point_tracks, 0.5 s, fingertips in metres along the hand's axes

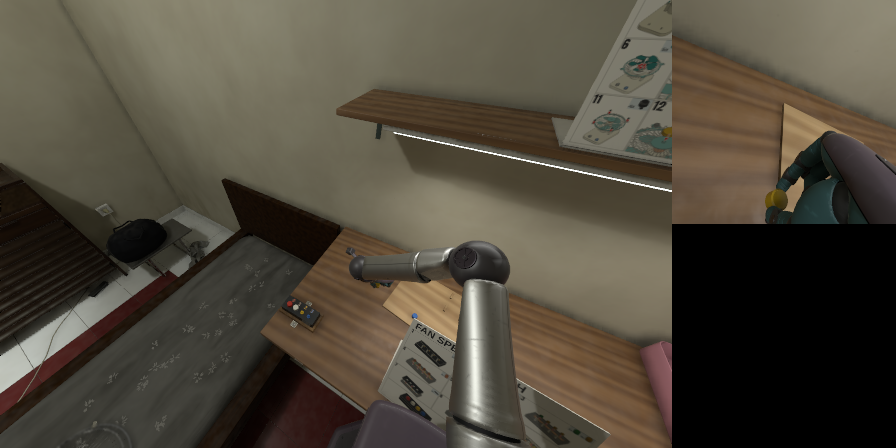R 169 243 911, 0 73 69, 86 -35 37, 7, tips 15 32 124, 15 62 125, 7 45 63, -10 42 56, -22 42 51. Base. Camera 896, 0 -73 -69
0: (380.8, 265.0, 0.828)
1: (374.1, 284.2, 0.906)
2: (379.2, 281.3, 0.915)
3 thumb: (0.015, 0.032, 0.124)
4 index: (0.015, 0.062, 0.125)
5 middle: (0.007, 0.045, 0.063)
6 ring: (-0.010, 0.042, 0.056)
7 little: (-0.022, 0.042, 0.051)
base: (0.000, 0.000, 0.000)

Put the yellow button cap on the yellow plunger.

0: (337.7, 276.7, 0.792)
1: (335.4, 295.3, 0.871)
2: (339.6, 292.7, 0.879)
3 thumb: (0.016, 0.046, 0.120)
4 index: (0.017, 0.048, 0.121)
7 little: (-0.021, 0.042, 0.051)
